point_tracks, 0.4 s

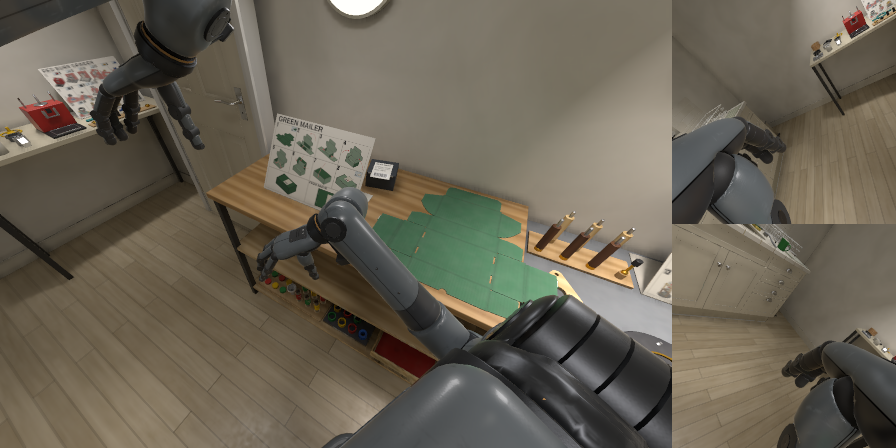R -108 115 587, -14 73 67, -99 -8 -12, 96, tips 17 -13 122, 29 106 123, 6 107 125, -18 107 121. L -294 -148 427, -15 70 70, 98 17 4, 96, tips 17 13 122, 29 -106 123, 6 -107 125, -18 -107 121. Base. Head -33 44. Camera 1441, 0 -72 -69
0: (289.3, 237.1, 0.507)
1: (313.5, 274.2, 0.594)
2: (262.7, 271.6, 0.580)
3: (0.017, -0.013, 0.122)
4: (0.029, 0.106, 0.123)
5: (0.006, 0.107, 0.125)
6: (-0.018, 0.107, 0.121)
10: (130.9, 51.1, 0.343)
11: (195.0, 141.2, 0.429)
12: (125.2, 128.3, 0.424)
13: (0.017, 0.013, 0.122)
14: (0.029, -0.106, 0.123)
15: (0.006, -0.107, 0.125)
16: (-0.018, -0.107, 0.121)
base: (0.000, 0.000, 0.000)
head: (-0.572, 0.767)

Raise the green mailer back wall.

0: (288.5, 236.9, 0.508)
1: (312.8, 274.0, 0.595)
2: (262.1, 271.5, 0.581)
10: (130.0, 51.8, 0.344)
11: (194.2, 141.4, 0.431)
12: (124.6, 128.7, 0.426)
base: (-0.054, 0.000, -0.012)
